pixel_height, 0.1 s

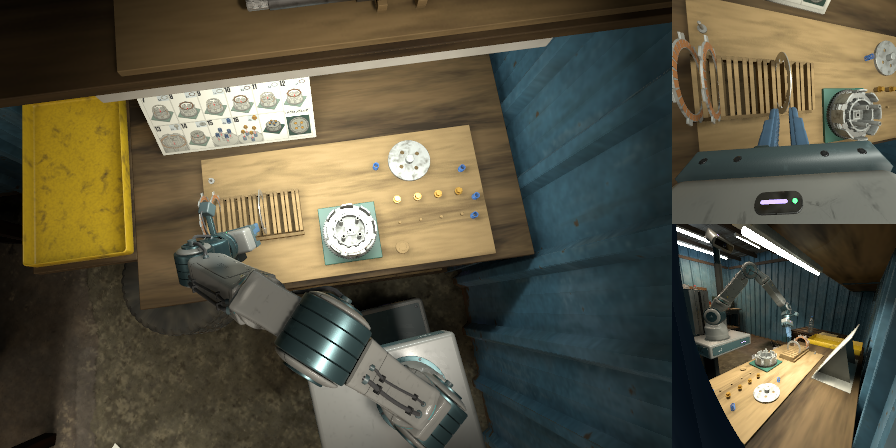R -196 980 175, 26 86 44, 92 -36 16, 13. Base. Camera 1128, 0 98 19, 100 0 0

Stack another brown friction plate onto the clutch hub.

R237224156496502519500 B500500500
